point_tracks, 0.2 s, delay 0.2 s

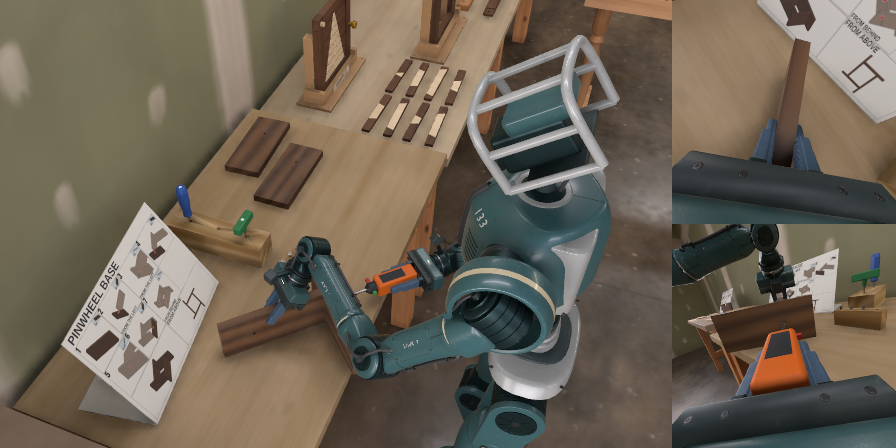R 138 145 1808, -92 29 -27, -40 -66 64, 42. L -156 214 1696, -51 74 44, -40 -66 64, 22. Base. Camera 2240, -2 -71 -71
0: (431.9, 265.9, 1.840)
1: (395.2, 289.5, 1.789)
2: (384.4, 272.0, 1.828)
10: (293.5, 277.6, 1.643)
11: (265.7, 307.2, 1.709)
12: (271.7, 320.2, 1.682)
base: (0.000, 0.000, 0.000)

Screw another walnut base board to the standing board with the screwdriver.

0: (427.7, 267.3, 1.835)
1: (389.6, 289.2, 1.787)
2: (380.7, 274.7, 1.821)
10: (297.0, 278.3, 1.647)
11: (271.4, 310.2, 1.710)
12: (274.2, 316.6, 1.697)
